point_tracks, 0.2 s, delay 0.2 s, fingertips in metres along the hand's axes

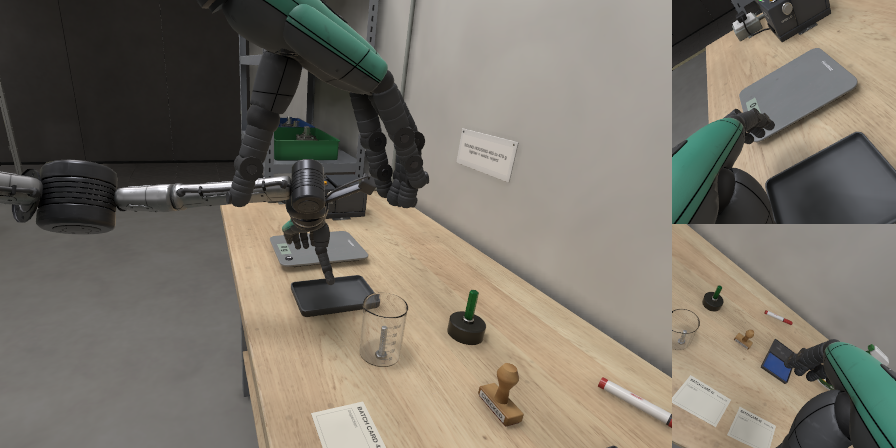R -12 -27 295, -6 93 37, 94 -6 32, 96, tips 15 -12 123, 21 106 124, 4 106 125, -13 107 122, -28 104 102. L -30 76 760, 14 89 42, 29 37 -88, 96, tips 14 30 114, 21 -123 113, 4 -124 114, -12 -124 111, -29 -118 92. Camera 432, 6 -93 -37
0: (328.0, 6.6, 0.251)
1: (240.1, 189.2, 0.276)
2: (388.1, 184.4, 0.313)
3 thumb: (0.015, -0.012, 0.123)
4 index: (0.021, 0.106, 0.124)
5 middle: (0.004, 0.106, 0.125)
6 ring: (-0.013, 0.107, 0.122)
7 little: (-0.028, 0.104, 0.102)
10: (309.0, 205.6, 0.709)
11: (327.7, 276.6, 0.709)
12: (312.4, 249.1, 0.811)
13 thumb: (0.014, 0.030, 0.114)
14 index: (0.021, -0.123, 0.113)
15 middle: (0.004, -0.124, 0.114)
16 ring: (-0.012, -0.124, 0.111)
17 little: (-0.029, -0.118, 0.092)

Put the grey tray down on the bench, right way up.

0: (327.3, 7.1, 0.251)
1: (239.7, 189.4, 0.276)
2: (387.6, 184.4, 0.314)
10: (294.9, 178.4, 0.692)
11: (313.8, 251.3, 0.691)
12: (300.0, 226.5, 0.794)
13 thumb: (0.015, 0.030, 0.113)
15 middle: (0.004, -0.123, 0.114)
16 ring: (-0.013, -0.123, 0.111)
17 little: (-0.029, -0.119, 0.090)
